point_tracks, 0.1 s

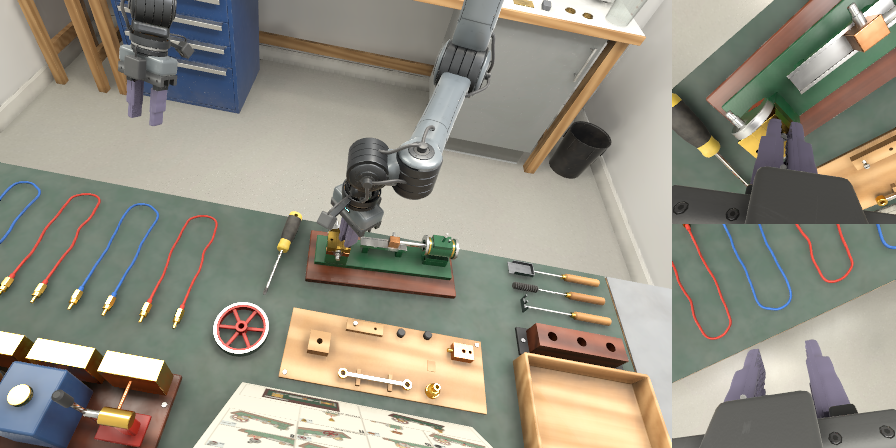R -386 -221 822, -28 84 46, -92 -38 14, 40. L 26 28 833, -13 60 79, 58 69 -43, 8. Base. Camera 768, 13 -60 -79
0: (148.3, 52.6, 0.767)
1: (157.2, 119.0, 0.818)
2: (132.1, 108.9, 0.827)
10: (358.0, 198.6, 0.738)
11: (351.6, 241.2, 0.827)
12: (343.6, 231.7, 0.839)
base: (0.000, 0.000, 0.000)

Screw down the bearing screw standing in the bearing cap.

0: (148.3, 52.5, 0.767)
1: (157.2, 118.9, 0.818)
2: (132.1, 108.9, 0.827)
10: (358.0, 198.2, 0.737)
11: (348.8, 240.0, 0.826)
12: (346.2, 232.1, 0.838)
